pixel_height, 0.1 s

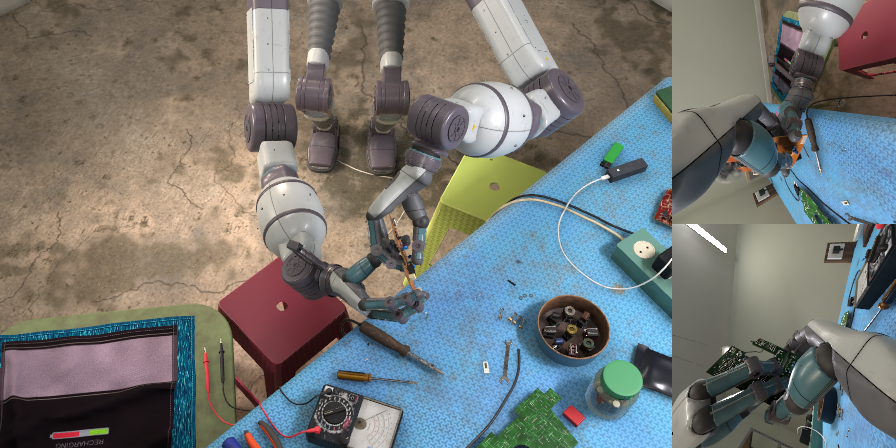R 134 1246 750, 83 -54 17, 15 -8 -99, 99, tips 21 -4 153, 30 119 155, 6 111 155. L 134 1234 770, 29 64 -72, 96 -24 17, 8, tips 21 -44 153, 30 -71 154, 6 -73 154. Camera 1397, 0 83 56, 100 0 0

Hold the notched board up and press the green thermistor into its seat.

R408270151500500500485t502530501i499474501m500495500 L408256163500500500492t503470488i499517493m500510495
